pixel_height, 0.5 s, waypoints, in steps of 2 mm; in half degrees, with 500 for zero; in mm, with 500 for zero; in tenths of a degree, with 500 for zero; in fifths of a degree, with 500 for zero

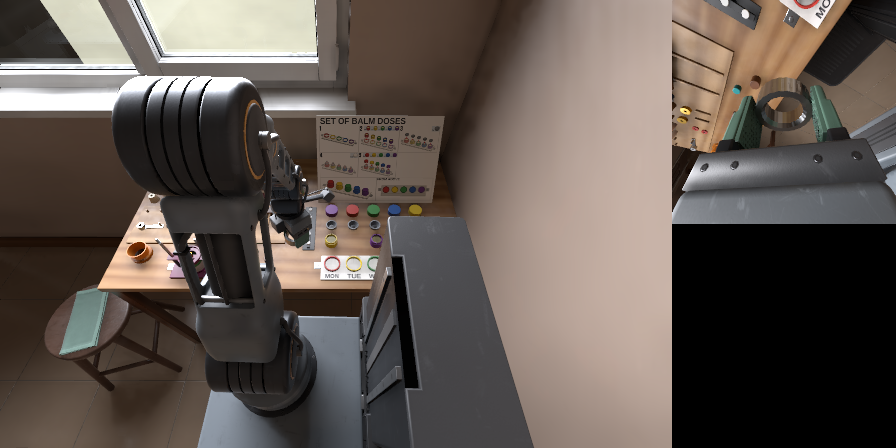R -107 612 411, 0 100 1, 64 1 -77, 55. Base. Head -89 54. Camera 1546, 0 81 58, 100 0 0

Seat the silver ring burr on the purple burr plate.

R293232468500500500490 B651500501
